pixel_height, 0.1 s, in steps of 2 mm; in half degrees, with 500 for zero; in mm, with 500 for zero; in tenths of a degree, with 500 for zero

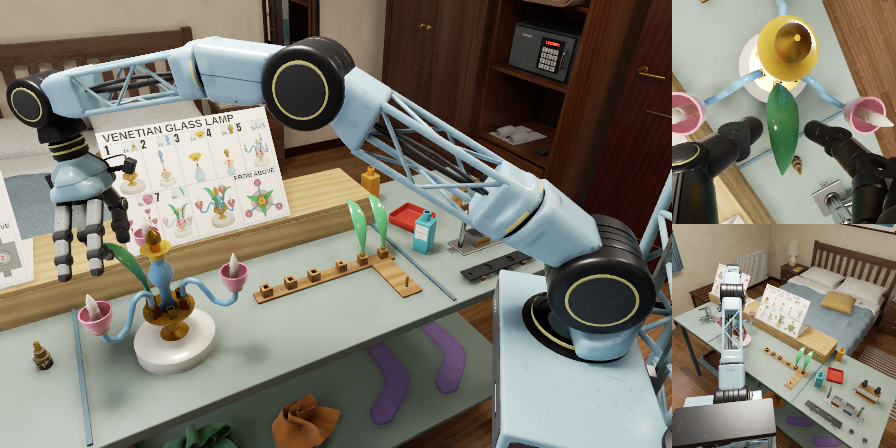R -419 531 763, 22 97 -11, -4 -10 -99, 41, tips 0 -33 176, 30 118 162, 0 31 178, -30 117 163. Base. Camera 1651, 1 54 84, 100 -1 0

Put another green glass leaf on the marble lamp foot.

R108228573500500500501t500500500i500506495m500501500r500506495 B500500500
